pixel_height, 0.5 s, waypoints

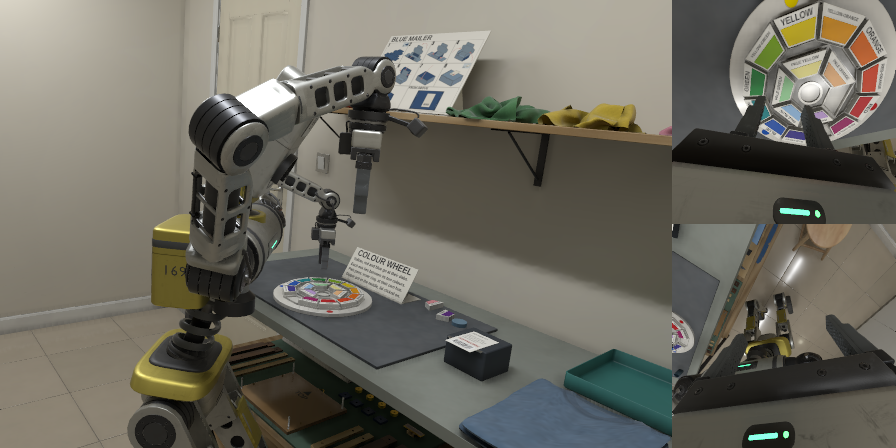R 55 147 926, 0 100 0, -5 0 -100, 110. L 2 484 1696, 0 100 0, 16 0 -99, 51. Base. Camera 598, 2 20 98, 100 -9 0

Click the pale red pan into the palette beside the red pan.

R359199450 L345249166504487488500 B500500500
